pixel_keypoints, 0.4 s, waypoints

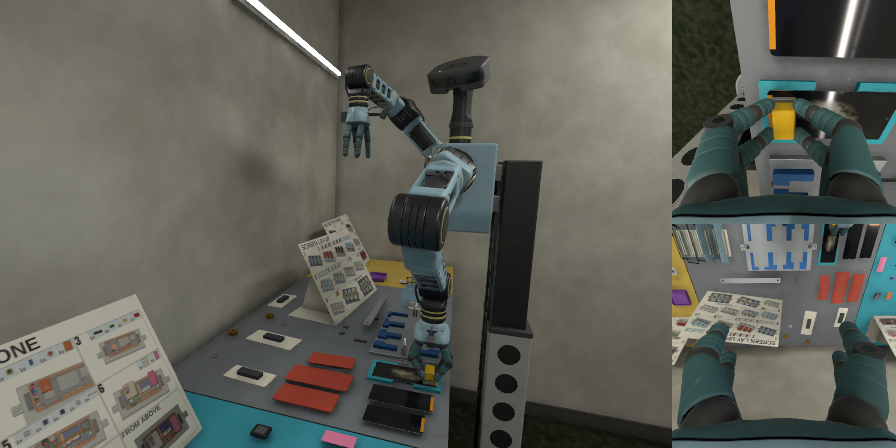R 65 -217 1112, -2 99 15, -31 14 -94, 112, tips 19 -66 131, 19 66 131, -19 66 131, -19 -66 131. L 232 363 903, -2 99 15, -95 -6 29, 17, tips 19 16 130, 19 -17 130, -19 -17 130, -19 17 130. Base. Camera 521, 2 -99 -15

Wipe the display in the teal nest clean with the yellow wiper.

R521332500525394500514391500 L572641530565707527575709532t500482492i500529485m500529485r500471485
